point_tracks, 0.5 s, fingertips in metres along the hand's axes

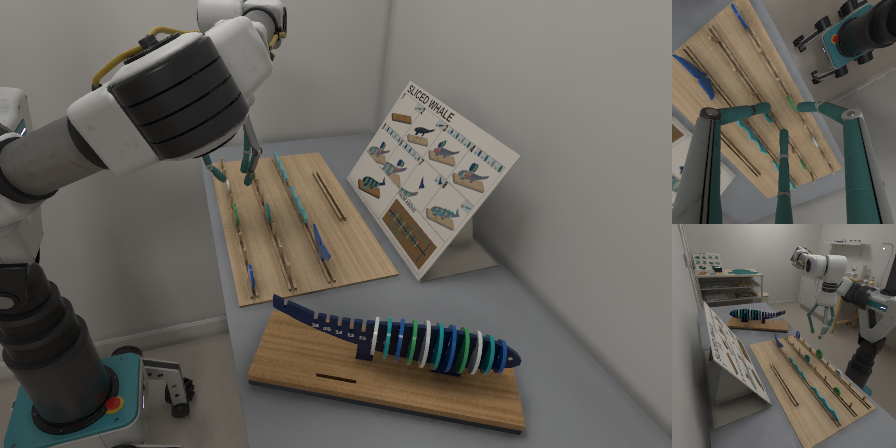R -200 -100 857, -5 81 58, -74 -42 52, 46, tips 0 -30 199, 25 15 200, -26 15 199. Base. Camera 1429, 5 -81 -59
0: (231.8, 117.5, 0.787)
1: (247.2, 179.8, 0.839)
2: (227.2, 168.1, 0.874)
3 thumb: (0.000, -0.030, 0.199)
4 index: (0.025, 0.015, 0.200)
5 middle: (-0.026, 0.015, 0.199)
base: (0.000, 0.000, 0.000)

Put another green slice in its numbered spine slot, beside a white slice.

0: (228.9, 144.2, 0.838)
1: (243.8, 201.1, 0.892)
2: (224.6, 189.3, 0.925)
4 index: (0.025, 0.015, 0.199)
